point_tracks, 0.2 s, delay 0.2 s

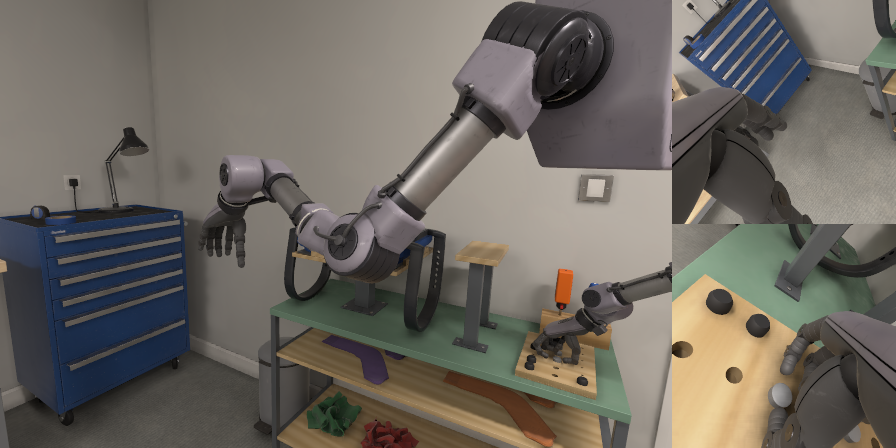R 624 388 1041, -2 98 18, -75 -13 65, 19, tips 16 23 109, 23 70 110, 5 43 74, -11 40 66, -27 38 59. L -244 76 857, -2 99 17, 58 15 -80, 96, tips 15 12 123, 26 -105 124, 5 -106 125, -16 -106 122, -40 -102 103. Base. Camera 1263, 2 -99 -17
0: (559.5, 319.8, 1.020)
1: (562.2, 361.9, 1.029)
2: (546.5, 356.9, 1.054)
3: (0.016, 0.023, 0.109)
4: (0.023, 0.070, 0.110)
5: (0.005, 0.043, 0.074)
6: (-0.011, 0.040, 0.066)
7: (-0.027, 0.038, 0.059)
10: (229.3, 204.6, 0.836)
11: (240.2, 261.3, 0.810)
12: (222.4, 250.3, 0.903)
13: (0.015, 0.012, 0.123)
14: (0.026, -0.105, 0.124)
15: (0.005, -0.106, 0.125)
16: (-0.016, -0.106, 0.122)
17: (-0.040, -0.102, 0.103)
base: (0.000, 0.000, 0.000)

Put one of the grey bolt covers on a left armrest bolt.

0: (559.6, 319.9, 1.021)
1: (560.7, 361.5, 1.032)
2: (548.2, 357.4, 1.052)
3: (0.016, 0.028, 0.109)
4: (0.023, 0.065, 0.110)
5: (0.005, 0.043, 0.073)
6: (-0.011, 0.040, 0.065)
10: (229.4, 204.6, 0.836)
11: (240.3, 261.3, 0.811)
12: (222.5, 250.3, 0.903)
